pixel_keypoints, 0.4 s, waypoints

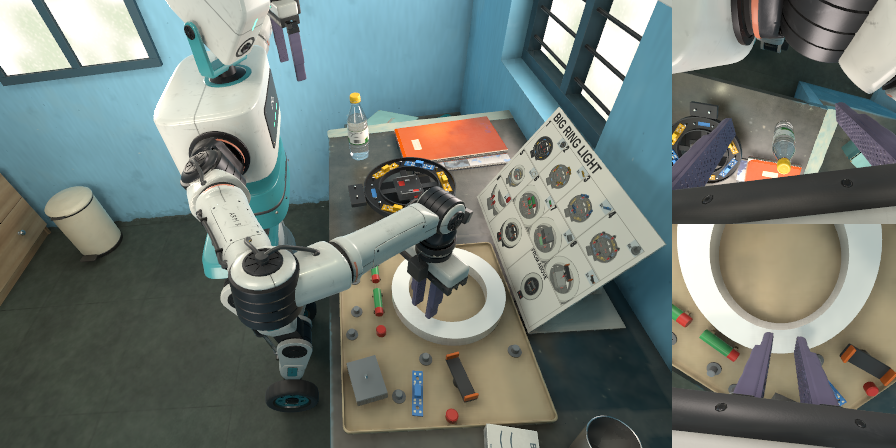R 180 165 810, 6 72 69, 56 55 -62, 28. L -117 -420 1055, 12 69 71, -40 -62 67, 128. Base. Camera 789, -11 -69 -71

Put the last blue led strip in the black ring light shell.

R588637415580671432587705424 L446191500447249500465278500 B500500500
